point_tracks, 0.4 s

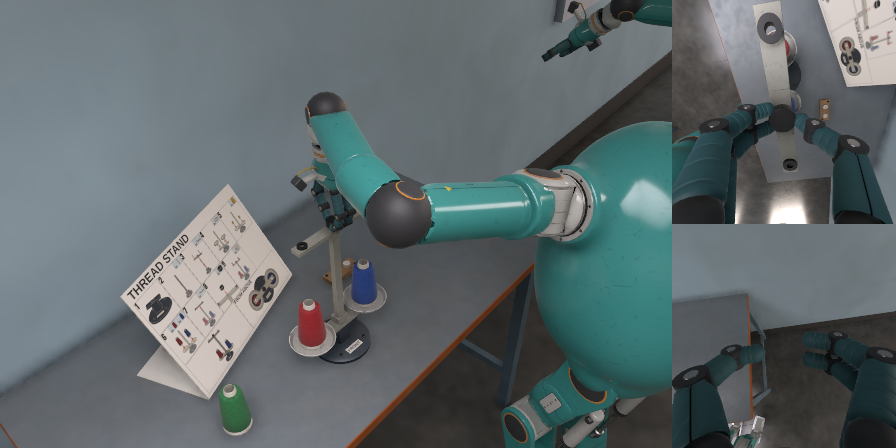R 574 -448 1608, -42 25 87, 76 -43 49, 37, tips 0 -28 129, 12 26 130, -12 26 130. L -7 -11 1207, 4 79 61, -57 -48 66, 20, tips 0 19 144, 12 -18 145, -12 -18 145. Base. Camera 1088, -5 -79 -61
0: (586.9, 30.2, 1.503)
1: (545.1, 57.1, 1.594)
2: (557.6, 50.9, 1.621)
3: (0.000, -0.028, 0.129)
4: (0.012, 0.026, 0.130)
5: (-0.012, 0.026, 0.130)
10: (328.4, 166.6, 1.134)
11: (325.9, 212.9, 1.221)
12: (337.2, 222.5, 1.194)
13: (0.000, 0.019, 0.144)
14: (0.012, -0.018, 0.145)
15: (-0.012, -0.018, 0.145)
base: (0.000, 0.000, 0.000)

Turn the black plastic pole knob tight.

0: (586.8, 30.2, 1.503)
1: (545.0, 57.2, 1.594)
2: (557.6, 50.9, 1.622)
3: (0.000, -0.027, 0.129)
10: (328.1, 166.9, 1.134)
11: (332.0, 214.0, 1.217)
12: (330.8, 221.5, 1.198)
13: (0.000, 0.000, 0.137)
14: (0.012, -0.004, 0.140)
15: (-0.012, -0.004, 0.140)
